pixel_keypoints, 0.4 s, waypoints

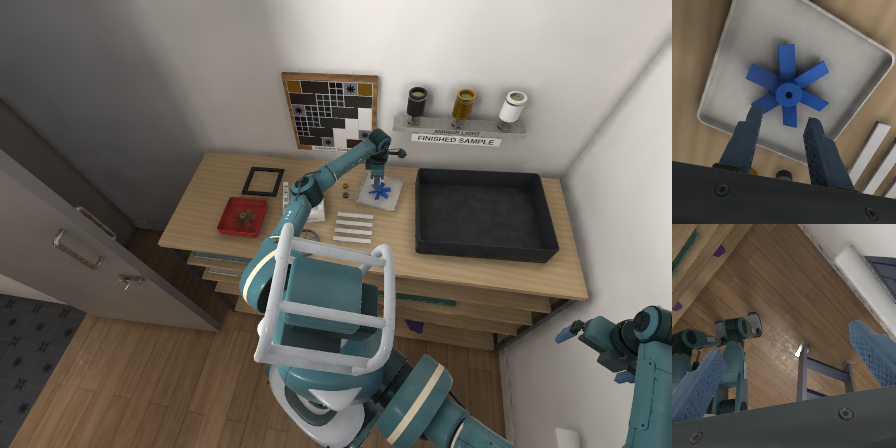R 537 281 695, 7 54 84, 74 53 -41, 110. L 159 -167 1272, 6 54 84, -12 84 -53, 38. Base. Camera 1055, -7 -54 -84

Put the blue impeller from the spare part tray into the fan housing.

R789676500 L544407509542447509543430509 B500500500
